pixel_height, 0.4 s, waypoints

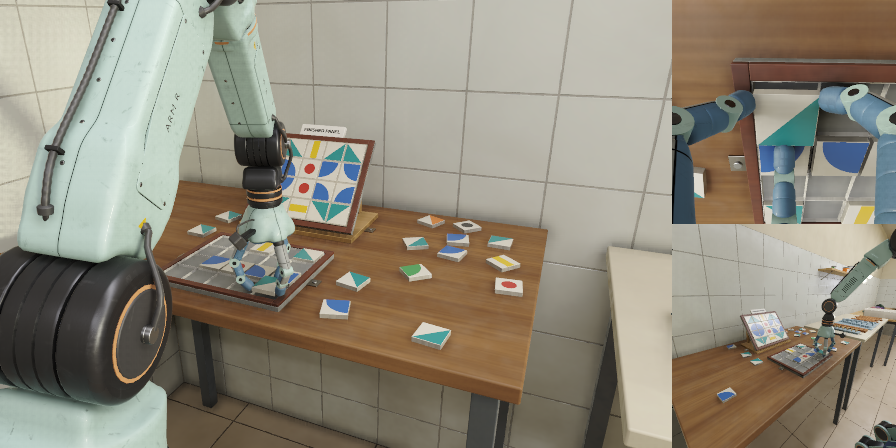R -124 437 823, 0 100 0, -60 0 80, 51, tips 0 -32 147, 32 18 147, -27 16 146. Base. Camera 471, 0 37 93, 100 1 0

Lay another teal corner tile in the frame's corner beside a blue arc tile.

R269280034t500499499i501501500m499501500
